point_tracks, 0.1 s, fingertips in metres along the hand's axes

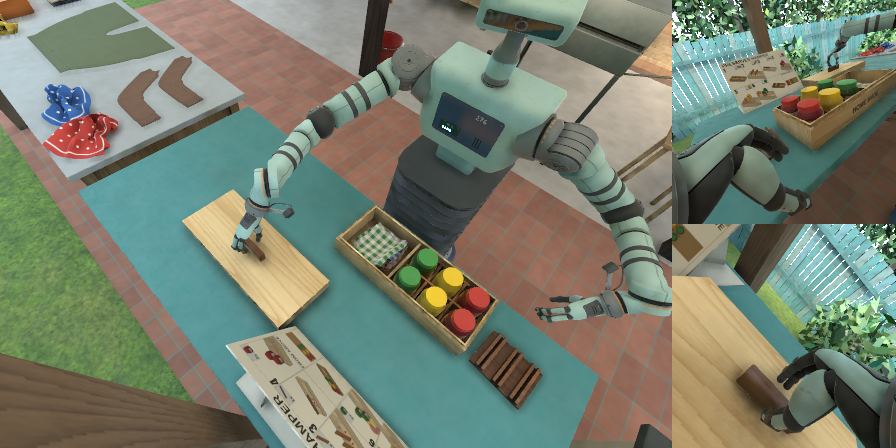R -241 57 893, -6 55 83, -69 58 -43, 36, tips 13 16 104, 18 64 106, 4 64 105. L 564 217 838, -39 14 91, 83 -38 41, 52, tips 12 -7 105, 18 -72 105, 4 -72 105. Base. Camera 1646, 7 -55 -83
0: (242.4, 219.6, 0.793)
1: (257.9, 237.4, 0.905)
2: (242.1, 249.2, 0.881)
3 thumb: (0.013, 0.016, 0.104)
4 index: (0.018, 0.064, 0.106)
5 middle: (0.004, 0.064, 0.105)
10: (598.4, 309.4, 0.729)
11: (553.9, 298.0, 0.853)
12: (539.0, 311.2, 0.823)
13 thumb: (0.012, -0.007, 0.105)
14 index: (0.018, -0.072, 0.105)
15 middle: (0.004, -0.072, 0.105)
base: (0.000, 0.000, 0.000)

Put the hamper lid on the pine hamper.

0: (243.2, 222.1, 0.803)
1: (258.2, 239.4, 0.915)
2: (242.2, 251.4, 0.890)
3 thumb: (0.013, 0.015, 0.104)
4 index: (0.018, 0.065, 0.105)
5 middle: (0.004, 0.063, 0.105)
10: (598.4, 309.5, 0.729)
11: (553.9, 298.0, 0.853)
12: (539.0, 311.2, 0.823)
